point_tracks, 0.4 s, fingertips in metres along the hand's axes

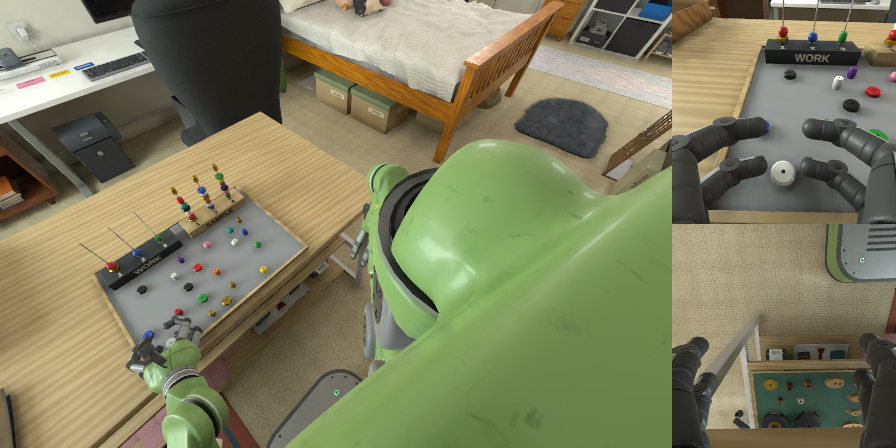R 115 56 800, 0 60 80, -68 59 -44, 126, tips 18 -74 147, 18 74 147, -18 74 147, -18 -74 147. L -387 247 603, -67 -26 70, 68 -59 43, 26, tips 18 21 131, 18 -21 131, -18 -21 131, -18 22 131. Base. Camera 673, 0 -59 -80
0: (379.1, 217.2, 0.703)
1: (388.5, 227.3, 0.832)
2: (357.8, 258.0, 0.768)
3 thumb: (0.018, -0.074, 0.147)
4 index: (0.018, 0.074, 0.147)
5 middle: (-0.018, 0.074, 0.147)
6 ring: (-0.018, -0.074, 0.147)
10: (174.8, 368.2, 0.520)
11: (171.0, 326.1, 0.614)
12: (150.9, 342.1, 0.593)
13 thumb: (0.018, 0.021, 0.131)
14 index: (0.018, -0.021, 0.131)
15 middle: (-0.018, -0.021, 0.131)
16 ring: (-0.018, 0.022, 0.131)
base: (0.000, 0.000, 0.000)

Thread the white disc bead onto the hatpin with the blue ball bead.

0: (379.1, 217.1, 0.703)
1: (388.5, 227.3, 0.832)
2: (357.8, 258.0, 0.768)
10: (177.9, 369.0, 0.531)
11: (171.9, 329.0, 0.623)
12: (156.0, 341.7, 0.606)
13 thumb: (0.018, 0.018, 0.130)
14 index: (0.018, -0.014, 0.131)
15 middle: (-0.018, -0.017, 0.131)
16 ring: (-0.018, 0.014, 0.130)
